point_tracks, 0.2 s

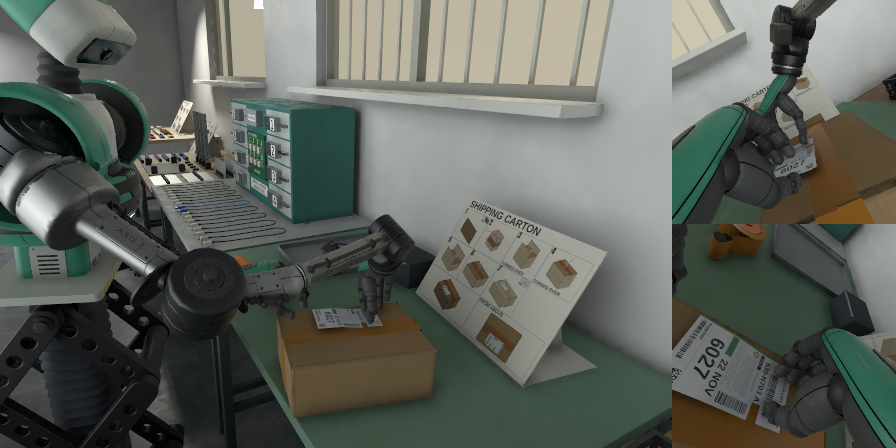R 67 175 921, 0 95 32, -11 -31 94, 28, tips 15 26 124, 21 68 125, 4 70 125, -13 70 122, -27 72 109. L -78 159 866, 67 71 20, -73 68 1, 16, tips 15 -31 124, 21 -62 126, 4 -62 125, -13 -63 121, -28 -65 109. Base. Camera 574, 1 -95 -31
0: (369.3, 254.5, 0.883)
1: (370.1, 315.0, 0.898)
2: (365.9, 303.4, 0.944)
3: (0.015, 0.026, 0.124)
4: (0.021, 0.068, 0.125)
5: (0.004, 0.070, 0.125)
6: (-0.013, 0.070, 0.122)
7: (-0.027, 0.072, 0.109)
10: (250.2, 262.3, 0.841)
11: (287.7, 312.2, 0.866)
12: (301.4, 299.4, 0.866)
13: (0.015, -0.031, 0.124)
14: (0.021, -0.062, 0.126)
15: (0.004, -0.062, 0.125)
16: (-0.013, -0.063, 0.121)
17: (-0.028, -0.065, 0.109)
base: (0.000, 0.000, 0.000)

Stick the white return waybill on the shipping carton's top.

0: (369.2, 258.4, 0.885)
1: (370.6, 319.9, 0.896)
2: (365.5, 306.4, 0.949)
3: (0.013, 0.022, 0.125)
4: (0.021, 0.076, 0.126)
5: (0.004, 0.070, 0.126)
10: (248.8, 257.1, 0.838)
11: (285.2, 308.5, 0.862)
12: (299.5, 295.7, 0.862)
13: (0.015, -0.031, 0.125)
